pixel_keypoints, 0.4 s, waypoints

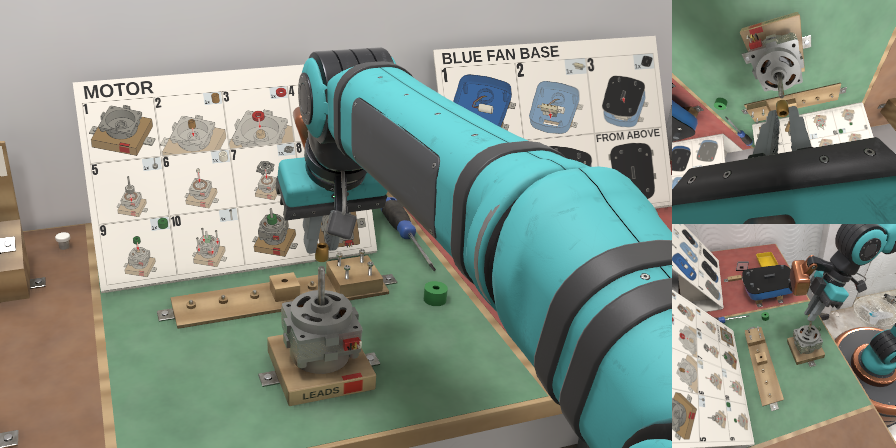R -17 18 925, -14 62 77, -95 13 -27, 15. Camera 655, 2 -87 -49

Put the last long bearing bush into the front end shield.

R500434501494535498477538503
